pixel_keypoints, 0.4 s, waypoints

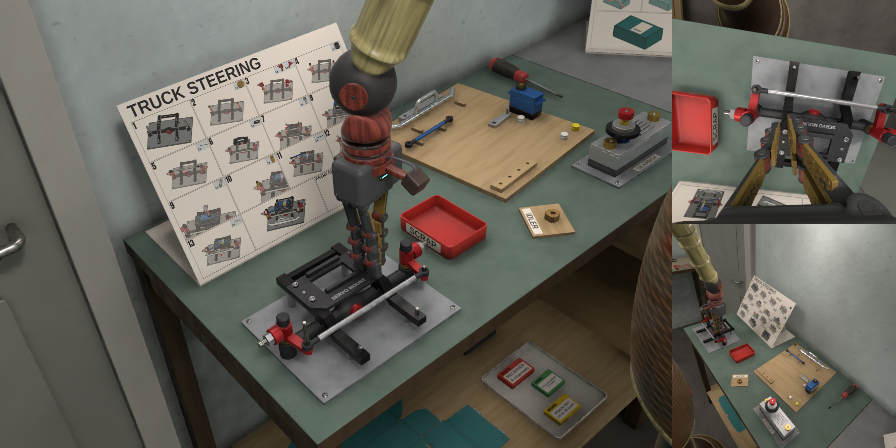R 53 48 1021, 7 79 60, -65 50 -58, 13. Base. Camera 1621, -7 -79 -61

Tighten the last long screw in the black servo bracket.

R533446501540538503531558498 B500500500
